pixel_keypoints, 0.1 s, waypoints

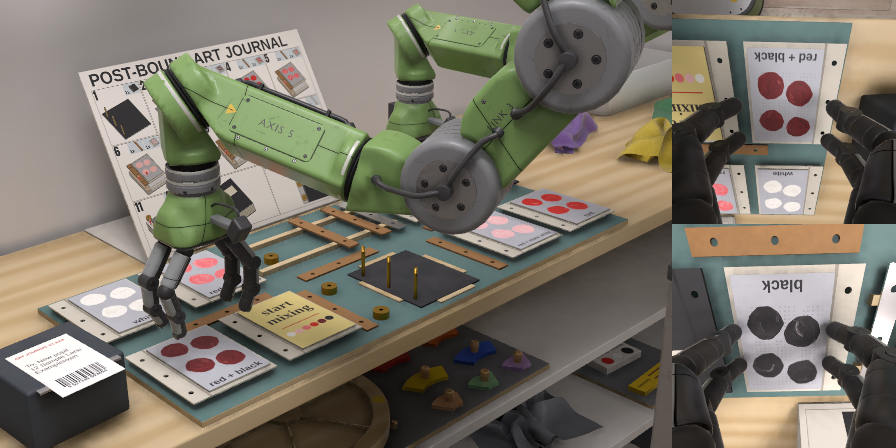R 127 -60 1680, 2 93 38, -74 27 -62, 76, tips 18 -46 147, 18 46 147, -18 46 147, -18 -46 147. L -154 98 1190, 2 92 38, -74 27 -61, 76, tips 18 46 147, 18 -46 147, -18 -46 147, -18 46 147. Base. Camera 626, -2 -92 -38

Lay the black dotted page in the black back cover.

R577343500597437501555460500t500501500i500500500m500500500r500500500 L360481500331645499402604501t500499500i500499500m500499500r500501500 B500500500
